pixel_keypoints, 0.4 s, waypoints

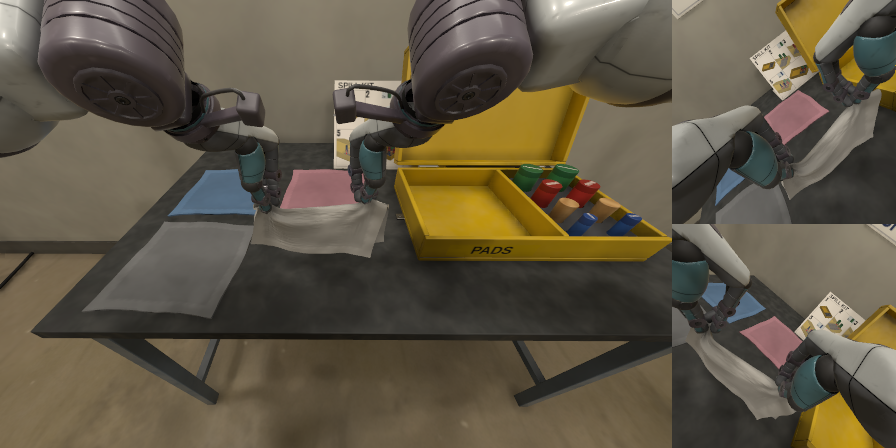R 56 -50 416, 0 74 67, -23 -65 72, 0, tips 23 59 148, 32 69 154, 6 68 152. L -124 -45 412, 1 74 67, -18 66 -73, 0, tips 23 -47 154, 31 -66 156, 6 -66 151. Base. Head 0 42. Camera 432, 0 -74 -67

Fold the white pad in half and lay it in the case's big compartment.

R566368443t503519491i497480491m500494497 L435372446447481456451470457t503464484i497528487m500503498 B500500500
